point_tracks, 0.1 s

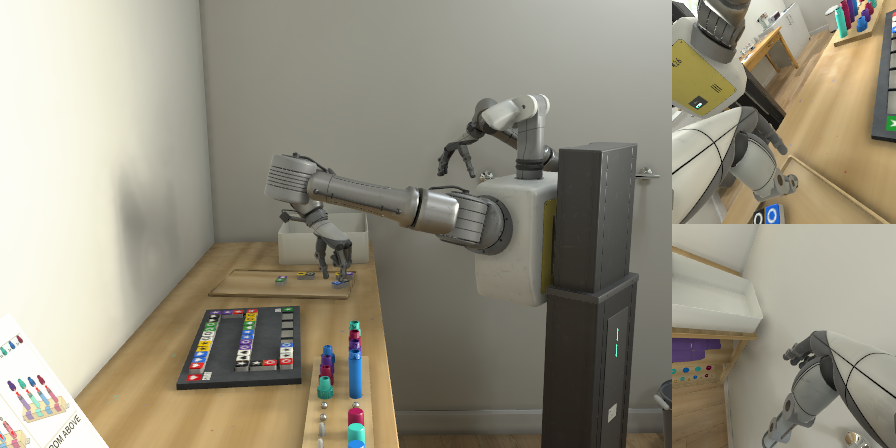R 409 -173 2200, 3 98 20, -72 -12 69, 104, tips 9 -10 133, 25 112 135, 7 113 135, -11 113 131. L -7 138 1728, 2 98 20, -80 -10 59, 20, tips 14 -25 134, 17 -76 135, 7 -47 80, -11 -43 71. Base. Camera 1349, -2 -98 -20
0: (455.4, 136.9, 2.176)
1: (470.6, 173.6, 2.158)
2: (439.9, 171.1, 2.243)
3: (0.009, -0.010, 0.133)
4: (0.025, 0.112, 0.135)
5: (0.007, 0.113, 0.135)
6: (-0.011, 0.113, 0.131)
10: (331.3, 230.8, 1.704)
11: (326.4, 273.5, 1.740)
12: (338.2, 275.8, 1.716)
13: (0.014, -0.025, 0.134)
14: (0.017, -0.076, 0.135)
15: (0.007, -0.047, 0.080)
16: (-0.011, -0.043, 0.071)
base: (0.000, 0.000, 0.000)

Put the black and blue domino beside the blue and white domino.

0: (455.6, 137.1, 2.177)
1: (470.7, 173.8, 2.158)
2: (440.1, 171.2, 2.244)
10: (336.5, 227.8, 1.757)
11: (331.9, 269.1, 1.795)
12: (342.6, 271.6, 1.768)
